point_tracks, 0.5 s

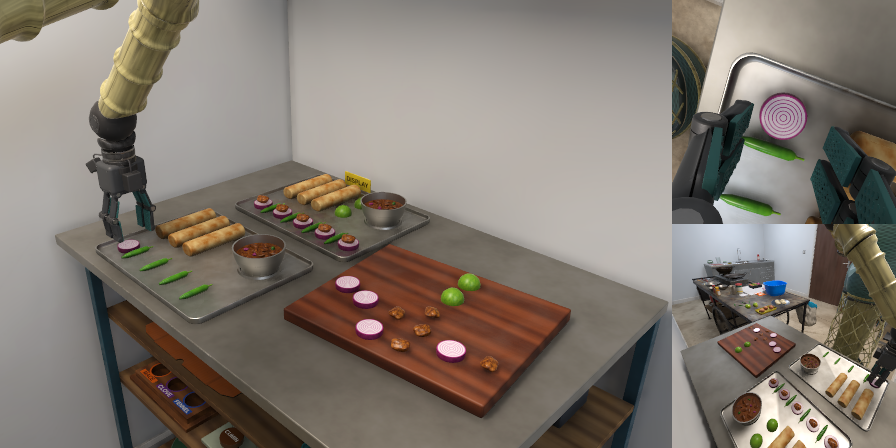R -431 4 1334, 0 90 43, 67 -32 67, 61. Base. Camera 639, 0 -90 -43
0: (120.6, 171.4, 1.282)
1: (111.5, 231.5, 1.307)
2: (145.9, 219.0, 1.361)
base: (0.000, 0.000, 0.000)

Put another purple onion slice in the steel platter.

0: (165.6, 163.3, 1.230)
1: (154.6, 225.9, 1.255)
2: (189.4, 213.6, 1.308)
